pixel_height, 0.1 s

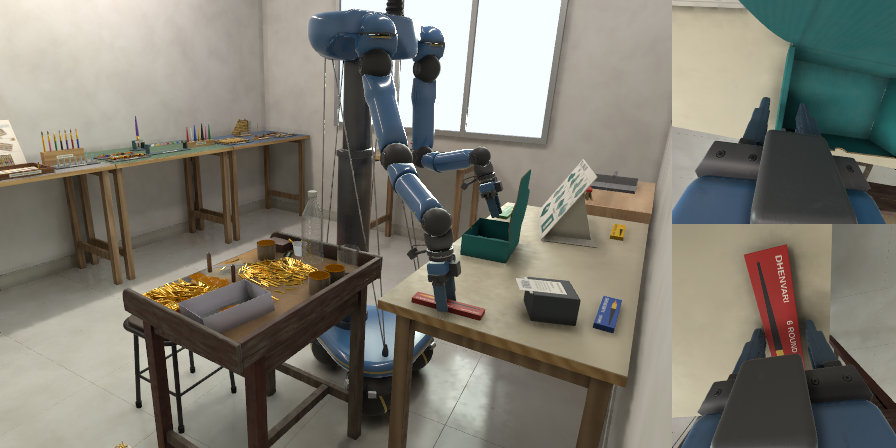R 307 579 1136, 18 98 -11, -52 0 -85, 58. L 621 490 1711, 32 93 -19, -51 0 -86, 40. Base. Camera 596, 1 30 95, 100 -2 0

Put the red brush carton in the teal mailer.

R445301018500500500497 L495212106 B500500500
